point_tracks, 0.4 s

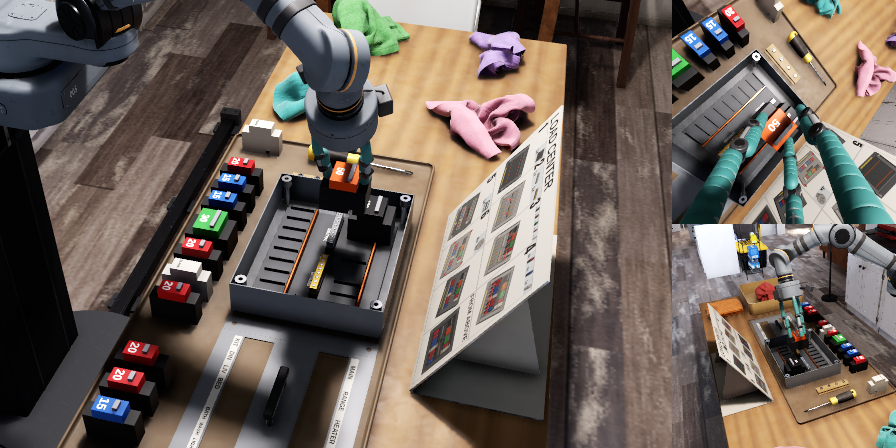R 19 -93 1362, 6 38 92, 21 -91 36, 51. Base. Camera 1837, 3 -76 -65
0: (342.7, 126.8, 1.251)
1: (342.2, 183.8, 1.349)
2: (351.6, 143.5, 1.375)
base: (0.000, 0.000, 0.000)

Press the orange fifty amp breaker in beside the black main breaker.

0: (362.6, 161.5, 1.261)
1: (364.4, 204.5, 1.366)
2: (368.4, 186.2, 1.378)
